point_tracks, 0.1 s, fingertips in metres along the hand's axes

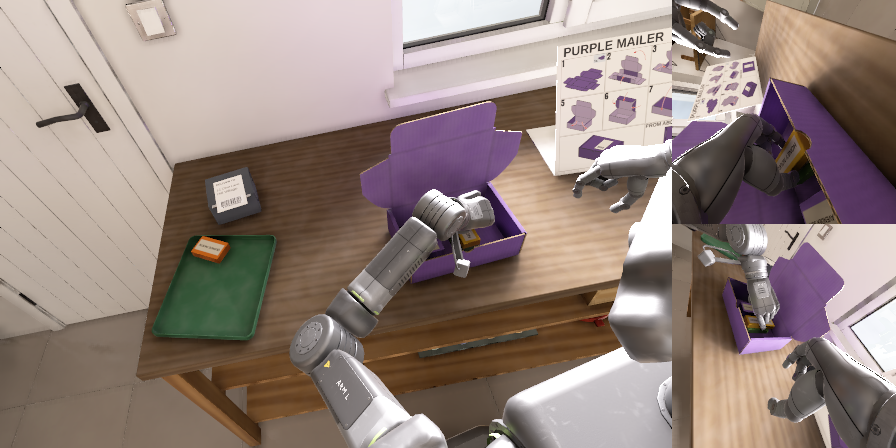R 499 -46 776, 3 58 81, -84 -43 34, 33, tips 15 14 124, 15 80 125, 6 44 74, -10 40 66, -21 39 60. L 286 2 909, 0 16 99, -97 26 -4, 24, tips 15 -18 124, 15 -70 126, 7 -45 63, -10 -43 56, -22 -42 51. Base. Camera 770, -14 -64 -75
0: (631.9, 153.3, 0.679)
1: (611.5, 204.6, 0.767)
2: (582.0, 193.2, 0.785)
3 thumb: (0.015, 0.014, 0.124)
4 index: (0.015, 0.080, 0.125)
5 middle: (0.006, 0.044, 0.074)
6 ring: (-0.010, 0.040, 0.066)
7 little: (-0.021, 0.039, 0.060)
10: (481.8, 214.6, 0.790)
11: (453.3, 226.6, 0.908)
12: (472.1, 221.5, 0.910)
13 thumb: (0.015, -0.018, 0.124)
14 index: (0.015, -0.070, 0.126)
15 middle: (0.007, -0.045, 0.063)
16 ring: (-0.010, -0.043, 0.056)
17 little: (-0.022, -0.042, 0.051)
base: (0.000, 0.000, 0.000)

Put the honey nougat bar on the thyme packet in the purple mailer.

0: (632.0, 153.3, 0.679)
1: (611.6, 204.5, 0.767)
2: (582.1, 193.2, 0.785)
3 thumb: (0.015, 0.014, 0.125)
10: (482.4, 211.7, 0.784)
11: (453.3, 224.2, 0.902)
12: (472.9, 218.9, 0.904)
13 thumb: (0.015, -0.016, 0.124)
14 index: (0.015, -0.071, 0.126)
16 ring: (-0.010, -0.042, 0.056)
